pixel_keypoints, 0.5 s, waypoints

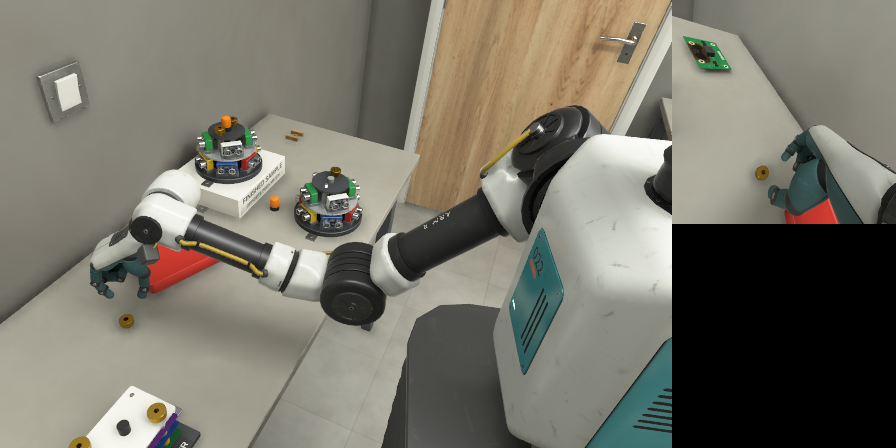R -369 120 851, -7 78 63, -99 0 -11, 24, tips 15 20 124, 15 74 125, 6 44 74, -10 40 66, -22 39 60. Base. Camera 737, 7 -78 -63

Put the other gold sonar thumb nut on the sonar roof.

R272548515298622514275623513t500500500i500500500m500500500r500500499l500500500 B500500500
